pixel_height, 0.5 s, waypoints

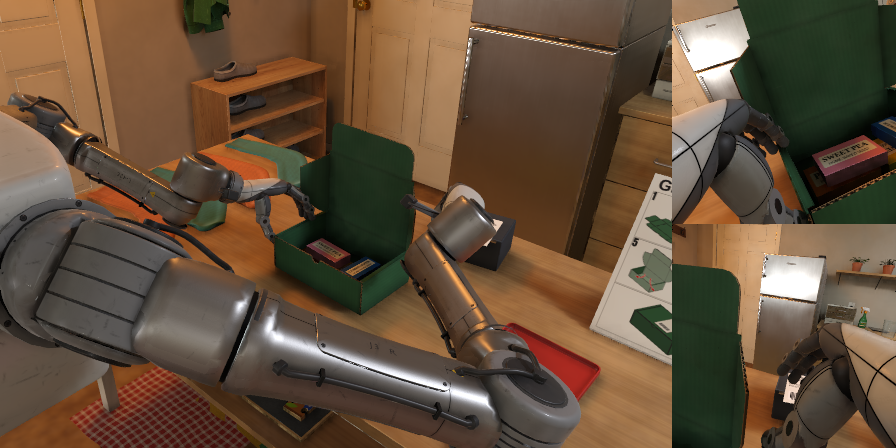R 202 541 950, -21 78 59, 56 -40 73, 62, tips 12 10 134, 25 88 135, 6 88 136, -11 89 131. L -73 630 1066, 47 88 -4, -67 33 -67, 75, tips 11 -6 133, 25 -97 136, 6 -97 135, -12 -98 132. Base. Camera 700, 1 50 86, 100 -3 0

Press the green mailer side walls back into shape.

R426254106484510492514t499496500i500509500m500509500r500509500 L292227069500500501499t500500500i499504500m501498501r500500500 B500500500
